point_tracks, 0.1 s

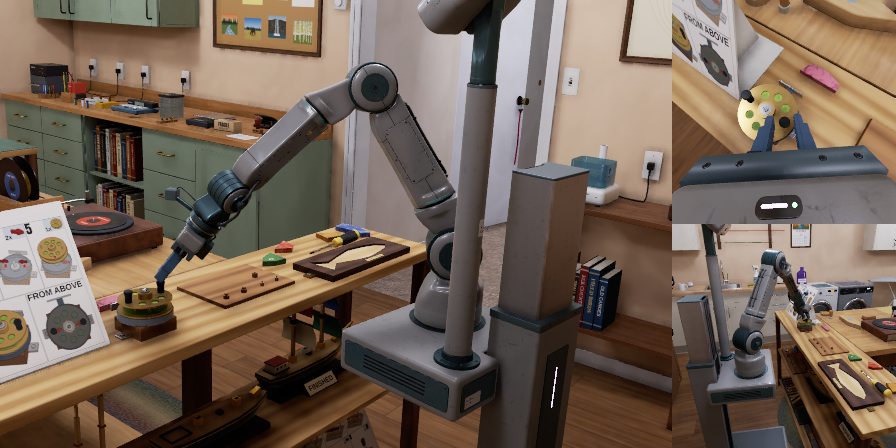R -357 100 1560, -64 74 21, -1 -28 96, 27. Base. Camera 658, 4 -96 -28
0: (197.5, 228.6, 1.534)
1: (160.1, 275.3, 1.537)
2: (164.9, 267.4, 1.582)
base: (0.000, 0.000, 0.000)

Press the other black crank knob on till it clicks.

0: (207.9, 217.7, 1.532)
1: (168.7, 267.2, 1.518)
2: (176.4, 254.7, 1.595)
